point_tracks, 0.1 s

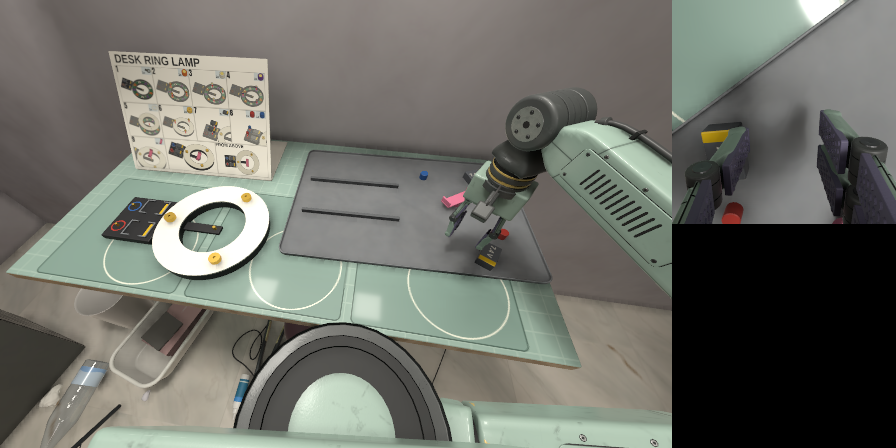R 270 18 520, 0 62 79, -73 -54 42, 48. Base. Head 3 52. Camera 509, 0 -62 -79
0: (497.4, 189.6, 0.426)
1: (484.0, 241.6, 0.506)
2: (452.2, 223.0, 0.535)
base: (0.000, 0.000, 0.000)
head: (0.046, 0.907)

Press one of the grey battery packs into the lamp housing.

0: (527.9, 195.1, 0.425)
1: (510.6, 245.5, 0.506)
2: (476.3, 228.2, 0.533)
head: (0.049, 0.906)
